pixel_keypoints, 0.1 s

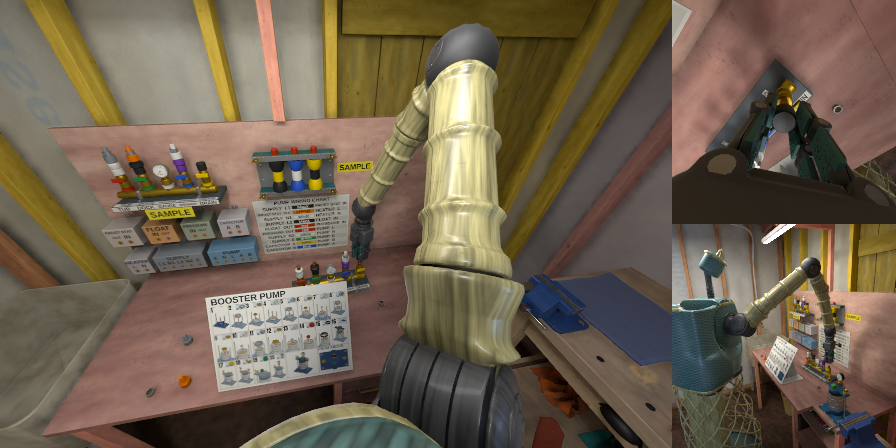R 102 129 945, 1 82 58, 62 45 -64, 26. Base. Head -49 35. Camera 822, 0 -81 -58

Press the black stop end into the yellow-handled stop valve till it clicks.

R525510497521542489525545506 B500500500 E500500
